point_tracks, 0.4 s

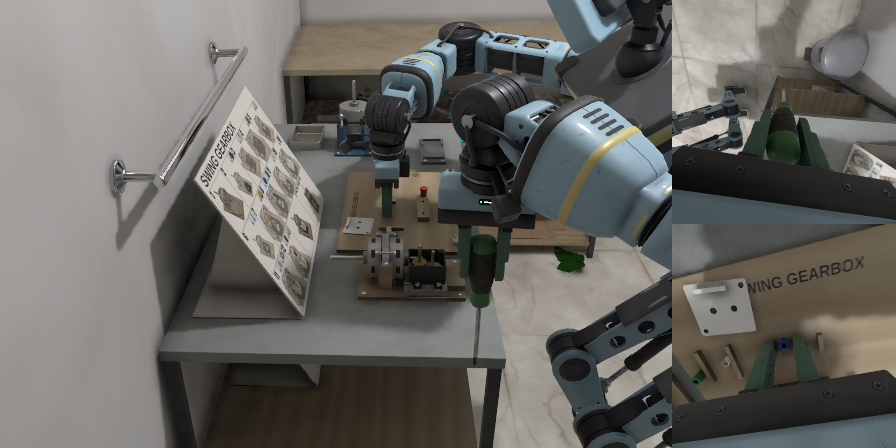R 107 -35 1420, 3 86 51, 7 -51 86, 23. L 182 55 847, 5 86 51, -98 -7 20, 31. Base. Camera 721, -3 -86 -51
0: (386.2, 154.0, 1.359)
1: (385.9, 211.5, 1.401)
2: (386.1, 201.3, 1.438)
10: (487.3, 181.0, 0.787)
11: (460.0, 265.2, 0.853)
12: (502.1, 268.4, 0.842)
base: (0.000, 0.000, 0.000)

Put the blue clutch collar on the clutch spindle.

0: (386.3, 153.9, 1.359)
1: (385.9, 211.0, 1.403)
2: (386.1, 201.6, 1.437)
10: (487.4, 180.5, 0.786)
11: (472.8, 265.8, 0.849)
12: (489.2, 267.0, 0.845)
